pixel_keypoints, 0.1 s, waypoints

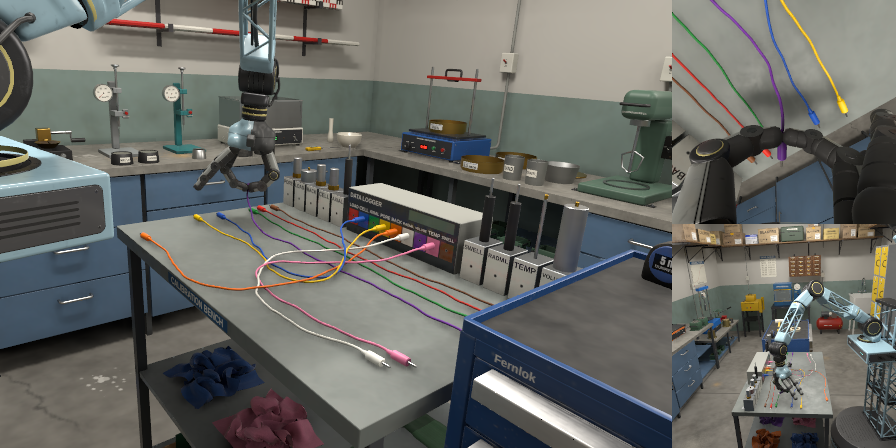R -222 -85 1297, -14 95 28, -99 -11 -10, 0, tips 0 -14 158, 30 115 165, 0 8 160, -30 117 163. Base. Camera 1242, 6 -95 -29

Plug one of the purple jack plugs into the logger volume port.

R444380439444457440435452451t500502498i500505496m500498499r500500501 B500500500
